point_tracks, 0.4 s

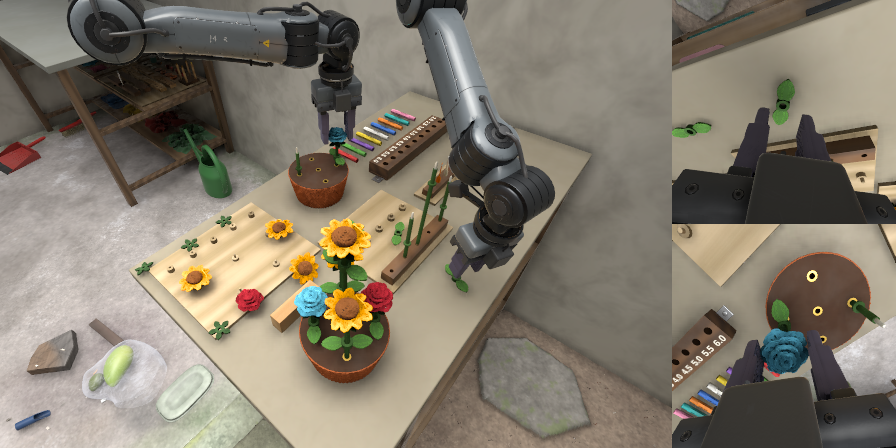R 2 -200 826, 1 71 71, -95 23 -22, 46. L 240 77 683, -5 55 83, -94 25 -23, 30. Base. Camera 601, -2 -70 -71
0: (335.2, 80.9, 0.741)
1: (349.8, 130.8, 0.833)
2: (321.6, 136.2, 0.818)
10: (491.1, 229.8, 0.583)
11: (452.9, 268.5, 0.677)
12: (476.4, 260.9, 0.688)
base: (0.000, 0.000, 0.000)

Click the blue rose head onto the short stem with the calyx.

0: (334.6, 82.5, 0.743)
1: (347.3, 132.5, 0.834)
2: (323.1, 137.2, 0.821)
10: (489.6, 231.9, 0.589)
11: (452.0, 270.0, 0.683)
12: (475.3, 262.4, 0.695)
